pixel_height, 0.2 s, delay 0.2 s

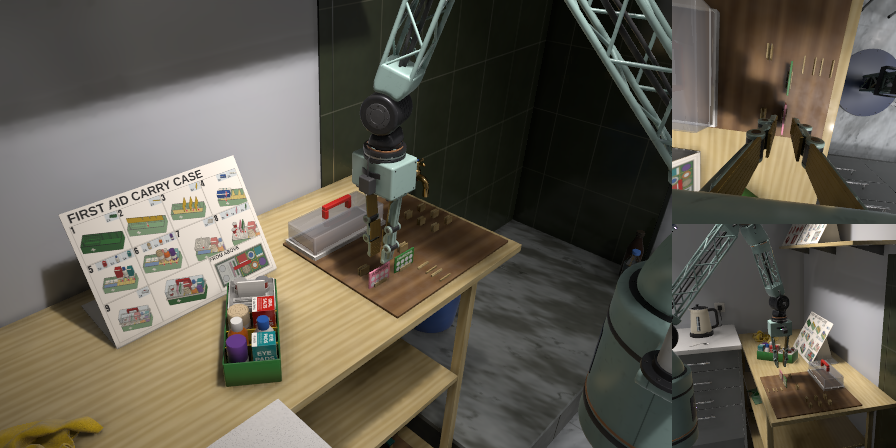R 101 740 1096, 0 100 0, 69 0 -73, 28. Camera 847, 0 52 85, 100 0 0

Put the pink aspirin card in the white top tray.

R379256084
